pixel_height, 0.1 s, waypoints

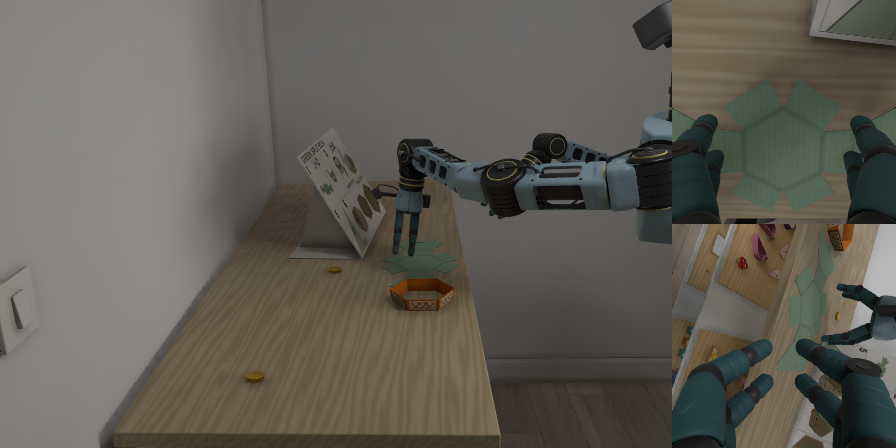R 373 535 1831, -71 63 -32, -58 -78 -25, 19, tips 19 -17 131, 19 18 131, -19 18 131, -19 -18 131. L 134 576 1725, -15 99 2, 11 0 99, 112, tips 19 66 131, 19 -66 131, -19 -66 131, -19 66 131. Base. Camera 633, -2 29 96, 100 6 0

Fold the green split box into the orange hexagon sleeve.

R493207098500500500499t500500500i500499499m500499499r500501499 L404255018500500500500t500500500r500500500 B500500500
